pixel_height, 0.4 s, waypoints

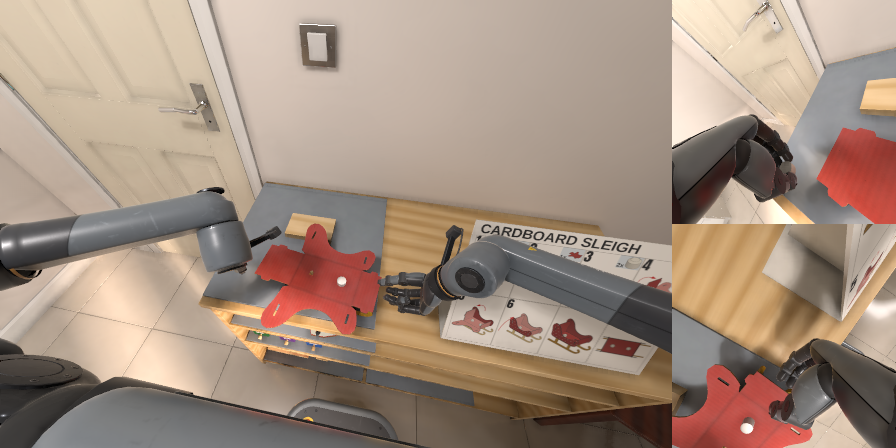R 121 550 267, -84 47 29, 44 89 -15, 29, tips 17 24 124, 26 69 125, 6 70 125, -13 40 66. L -237 537 322, 1 100 0, 70 0 -71, 14, tips 17 -30 123, 25 -61 125, 6 -61 125, -13 -40 65. Base. Head 10 50. Camera 649, 0 77 64, 100 0 0

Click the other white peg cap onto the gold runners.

R387287099500500500501t500500500i500500500m500501500r500500500 L271258136500514500486t501484495i499507497m500509496r500500495 B500500500 E500499
